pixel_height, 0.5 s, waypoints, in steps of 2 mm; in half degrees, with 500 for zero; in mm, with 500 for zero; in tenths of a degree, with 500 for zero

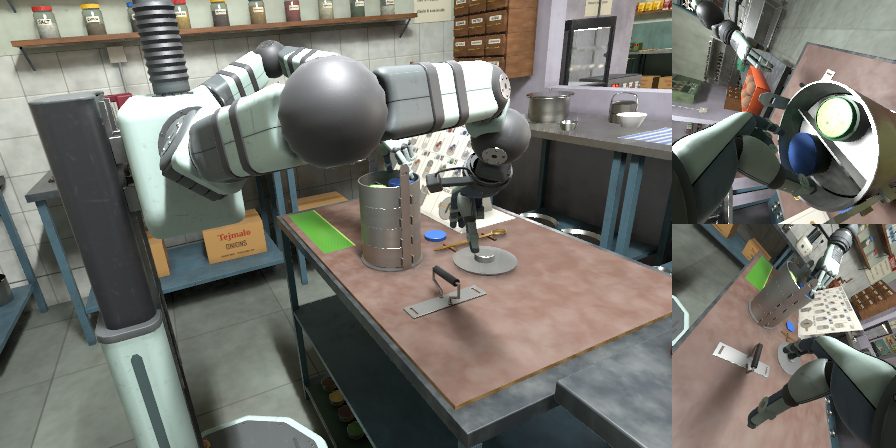R 185 292 635, 1 100 1, 0 -1 100, 81, tips 13 -10 103, 20 89 104, 5 90 105, -8 34 55. L 124 268 951, 24 96 12, -45 0 89, 49, tips 13 2 105, 13 -81 105, 5 -37 63, -8 -34 55. Base. Camera 1268, -3 37 93, 100 9 0

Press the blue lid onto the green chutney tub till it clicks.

R465233488t500499500i500501500r500500500 L399179491500500500499t500500500i500501500m500500500r500500501 B500500500
